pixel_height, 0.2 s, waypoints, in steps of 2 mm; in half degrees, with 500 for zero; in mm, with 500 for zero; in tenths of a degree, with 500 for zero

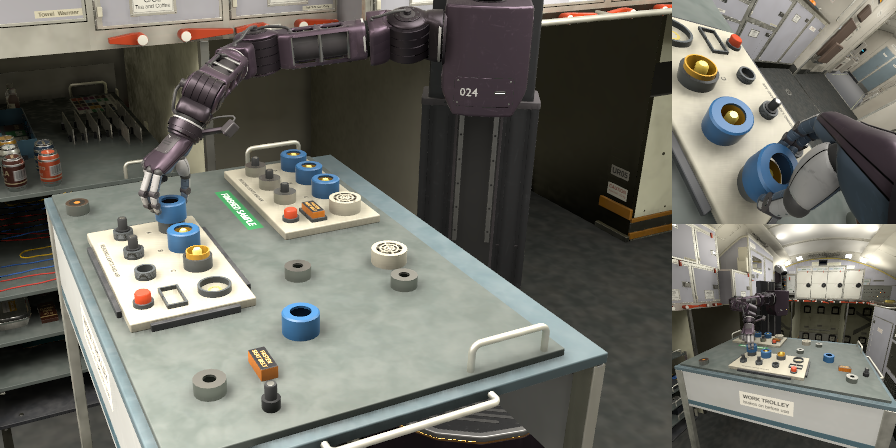R -288 560 1341, -2 100 -1, -67 -2 -74, 47, tips 12 8 104, 20 68 105, 6 68 105, -9 36 47, -18 35 43. Base. Camera 1438, 0 41 91, 100 0 0

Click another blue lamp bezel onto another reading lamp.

R168205436500500500485t502519497i498488498m500493499r500500500l500500500
